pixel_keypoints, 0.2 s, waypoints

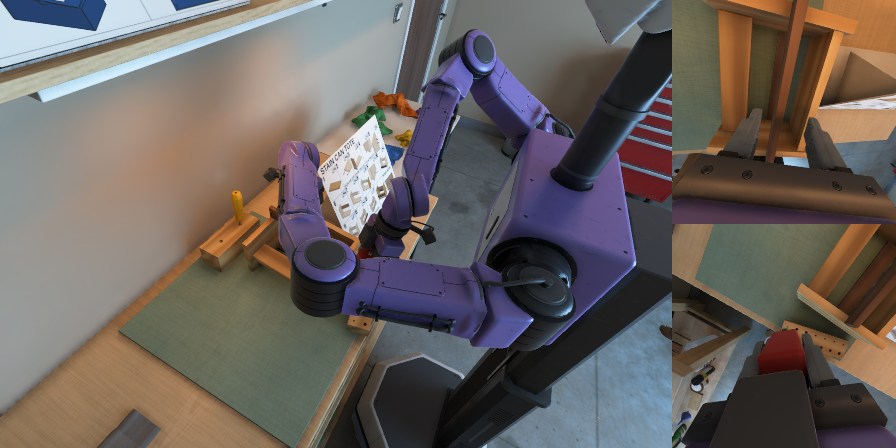R 63 98 779, -34 71 62, -20 -70 69, 46. L -73 -17 929, 4 58 82, 55 -69 47, 56. Base. Camera 874, 9 -71 -70

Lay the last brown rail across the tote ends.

R552508499531579504525549495 L471444524480480518463507511 B500500500
